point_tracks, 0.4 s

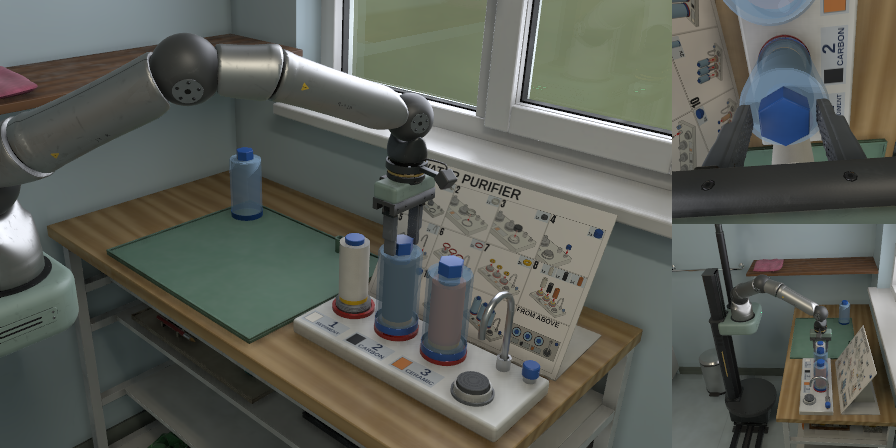R 114 31 1265, -2 91 42, -69 29 -66, 52. Base. Camera 765, 2 -91 -42
0: (404.8, 176.3, 1.215)
1: (413.6, 234.6, 1.289)
2: (387.2, 247.5, 1.242)
base: (0.000, 0.000, 0.000)

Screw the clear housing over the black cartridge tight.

0: (404.6, 176.2, 1.215)
1: (396.9, 231.9, 1.298)
2: (404.8, 250.4, 1.233)
